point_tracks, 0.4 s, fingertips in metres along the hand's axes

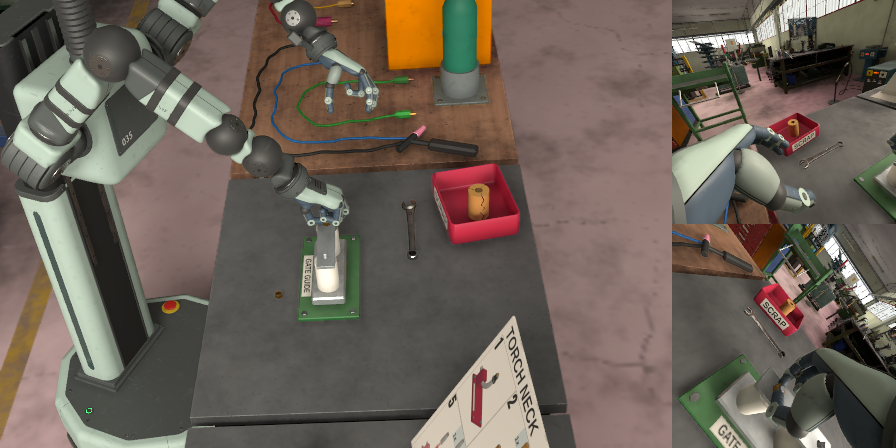R -15 1 1784, 8 76 65, 99 -10 0, 3, tips 14 27 91, 16 48 92, 6 37 55, -8 34 50. L 26 -223 1892, 2 100 2, -100 2 10, 60, tips 13 -3 104, 20 -75 106, 5 -76 106, -9 -34 55. Base. Camera 1247, -8 -76 -65
0: (321.0, 171.3, 1.706)
1: (320.7, 224.4, 1.785)
2: (333.1, 223.2, 1.784)
3 thumb: (0.014, 0.027, 0.091)
4 index: (0.016, 0.048, 0.092)
5 middle: (0.006, 0.037, 0.055)
6 ring: (-0.008, 0.034, 0.050)
10: (347.7, 43.3, 1.890)
11: (328.1, 106.9, 1.896)
12: (369.7, 105.7, 1.888)
13 thumb: (0.013, -0.003, 0.104)
14 index: (0.020, -0.075, 0.106)
15 middle: (0.005, -0.076, 0.106)
16 ring: (-0.009, -0.034, 0.055)
base: (0.000, 0.000, 0.000)

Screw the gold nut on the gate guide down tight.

0: (320.9, 171.9, 1.706)
1: (321.1, 224.3, 1.786)
2: (332.1, 224.6, 1.783)
3 thumb: (0.018, 0.050, 0.076)
4 index: (0.020, 0.027, 0.075)
5 middle: (0.006, 0.037, 0.054)
6 ring: (-0.008, 0.034, 0.049)
10: (347.8, 43.3, 1.890)
11: (328.1, 106.9, 1.896)
12: (369.8, 105.7, 1.888)
14 index: (0.019, -0.075, 0.105)
